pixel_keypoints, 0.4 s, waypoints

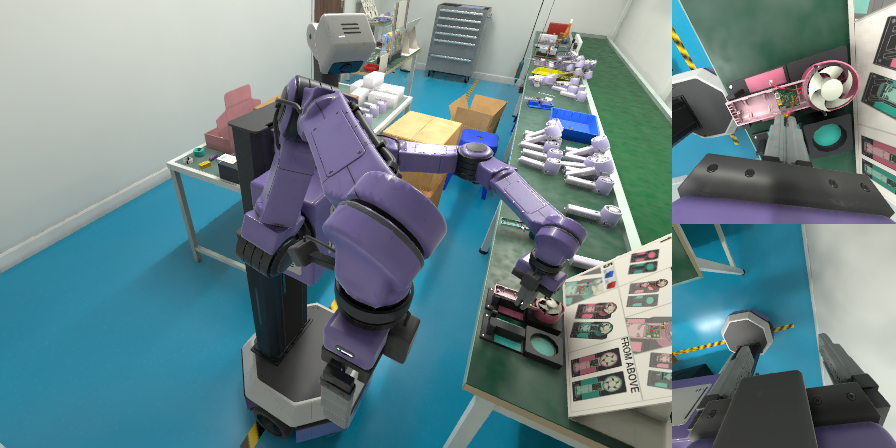R 27 170 398, -5 79 61, -50 51 -70, 94. L 464 192 861, -4 79 61, 60 51 -62, 4. Base. Camera 720, 5 -79 -61

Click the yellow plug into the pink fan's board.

R534617502 L700554520682609520679600517 B500500500
